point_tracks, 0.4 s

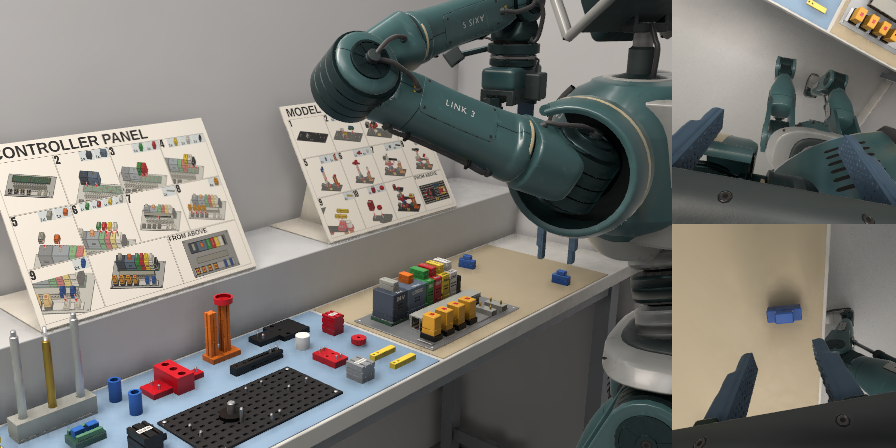R 470 67 1742, 0 96 27, 83 15 -53, 54. L 244 -102 1157, 0 96 28, 53 -24 81, 110. Base. Camera 1416, 0 -96 -28
0: (559.5, 199.7, 1.709)
1: (538.5, 251.4, 1.762)
2: (572.2, 257.3, 1.722)
10: (511.8, 65.3, 1.123)
11: (522.9, 144.1, 1.209)
12: (489.5, 159.1, 1.104)
base: (0.000, 0.000, 0.000)

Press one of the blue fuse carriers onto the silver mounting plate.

0: (566.5, 204.8, 1.733)
1: (546.5, 254.9, 1.789)
2: (578.2, 262.1, 1.742)
10: (511.7, 65.4, 1.124)
11: (522.7, 144.2, 1.210)
12: (489.4, 159.2, 1.104)
